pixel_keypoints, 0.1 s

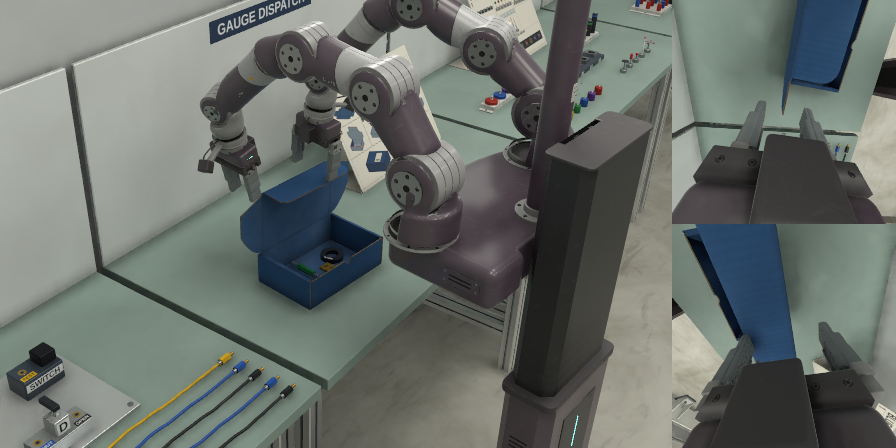R -48 -133 1975, -9 81 58, -75 -44 50, 94. L -193 -74 1847, 13 72 68, 75 38 -55, 50. Base. Camera 1174, 2 -85 -53

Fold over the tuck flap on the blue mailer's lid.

R475349512492433509456407511 L396381500420455500397438500 B500500500
